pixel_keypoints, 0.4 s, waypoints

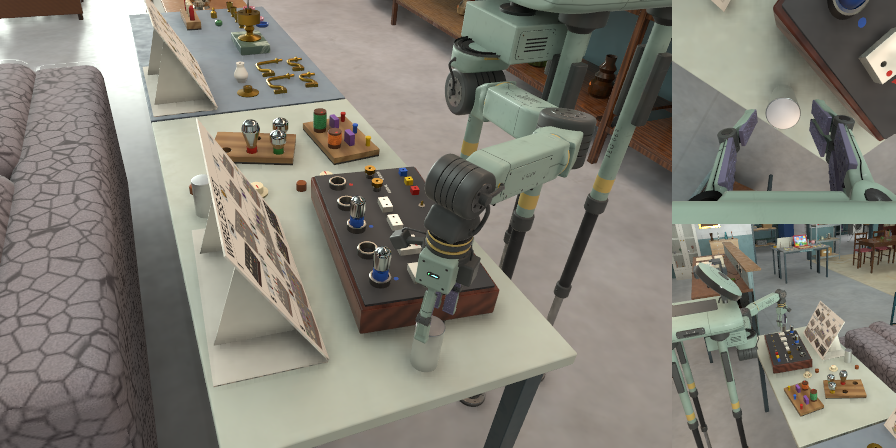R 153 146 850, -4 80 60, 52 -50 69, 68. Base. Camera 727, 3 -80 -60

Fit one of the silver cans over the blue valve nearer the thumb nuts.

R603582531581690529602639527 B500500500
